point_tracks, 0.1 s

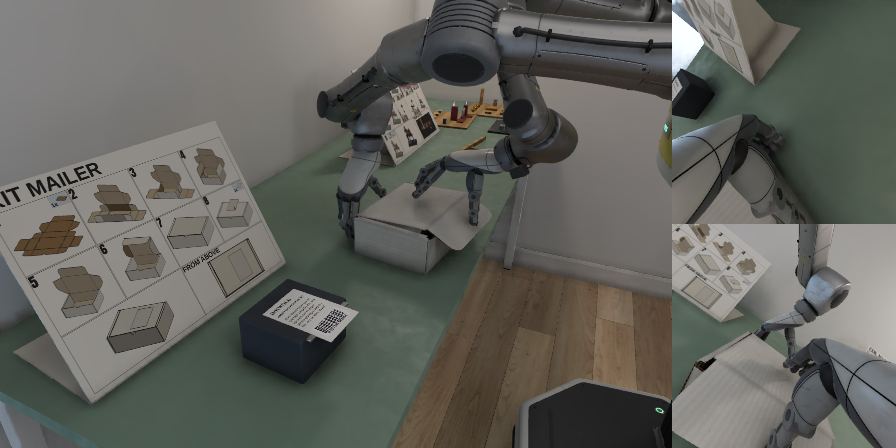R 217 -37 982, -24 78 57, -79 -50 35, 104, tips 8 -12 132, 25 111 135, 6 113 135, -11 113 132. L 68 -22 1070, 38 67 63, 61 -70 37, 98, tips 9 6 134, 25 -108 135, 6 -108 135, -12 -109 131. Base. Camera 1282, 0 -89 -45
0: (467.8, 152.4, 0.913)
1: (471.4, 220.0, 0.960)
2: (417.5, 189.6, 1.004)
3: (0.008, -0.012, 0.132)
4: (0.025, 0.111, 0.135)
5: (0.006, 0.113, 0.135)
6: (-0.011, 0.113, 0.132)
10: (345.8, 171.9, 0.994)
11: (381.8, 194.3, 1.092)
12: (350.0, 231.8, 1.048)
13: (0.009, 0.006, 0.134)
14: (0.025, -0.108, 0.135)
15: (0.006, -0.108, 0.135)
16: (-0.012, -0.109, 0.131)
base: (0.000, 0.000, 0.000)

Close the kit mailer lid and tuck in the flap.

0: (462.0, 153.1, 0.920)
1: (464.0, 219.1, 0.969)
2: (414.4, 190.7, 1.010)
3: (0.010, -0.005, 0.135)
4: (0.025, 0.113, 0.135)
5: (0.007, 0.113, 0.135)
10: (345.9, 171.9, 0.994)
11: (381.9, 194.4, 1.092)
12: (350.0, 231.9, 1.048)
13: (0.009, 0.007, 0.133)
16: (-0.012, -0.108, 0.131)
